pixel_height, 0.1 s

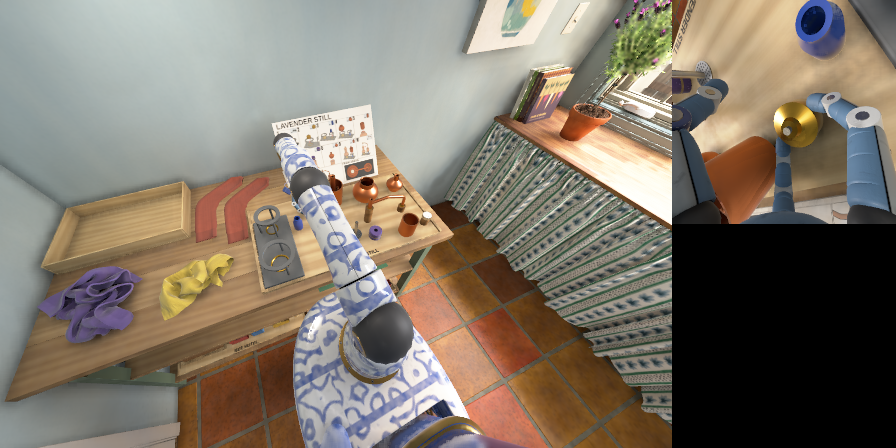R -92 660 581, 34 84 -41, -54 54 65, 78, tips 0 -69 145, 32 17 148, -32 17 147. Base. Camera 713, 0 80 60, 100 0 0

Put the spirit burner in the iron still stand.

R311207053500500500488t500494500i494498499m506499499
